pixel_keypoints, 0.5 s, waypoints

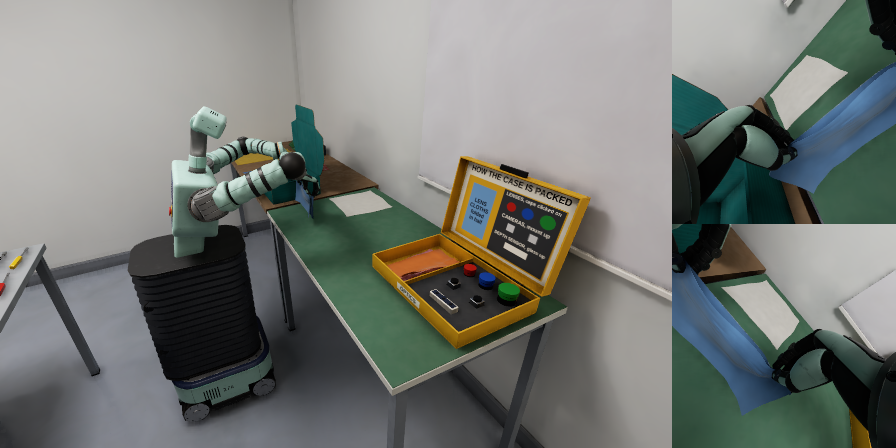R -112 -132 1601, 5 88 46, 90 -24 37, 0, tips 13 37 102, 18 48 105, 4 47 104. L -171 -203 1741, 5 88 47, -90 24 -36, 1, tips 13 -34 103, 18 -47 105, 4 -48 104. Base. Camera 1556, -4 -89 -46

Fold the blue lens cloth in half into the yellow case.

R472418500t501510496i499490496m500497499 L463403500464438501466437499t500495498i500504498m500501500 B500500500
